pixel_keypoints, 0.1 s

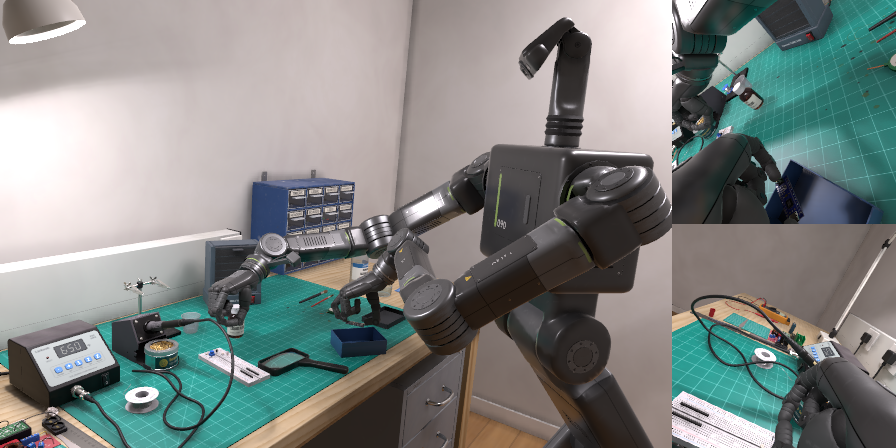R -232 223 1084, -11 96 -26, -61 -27 -74, 0, tips 18 39 106, 20 51 108, 7 44 69, -10 41 61, -21 40 55. L 44 234 1181, -8 99 13, 97 11 -20, 24, tips 17 -19 107, 17 -73 107, 6 -45 63, -10 -43 56, -22 -42 52. Camera 502, 7 -98 -18

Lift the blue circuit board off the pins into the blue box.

R400572500394656500387654500t501502499i500499499m500500501r500500501l500500501 L526580508528656509515653507t500496499i500505498m500500501r500500500l500500500
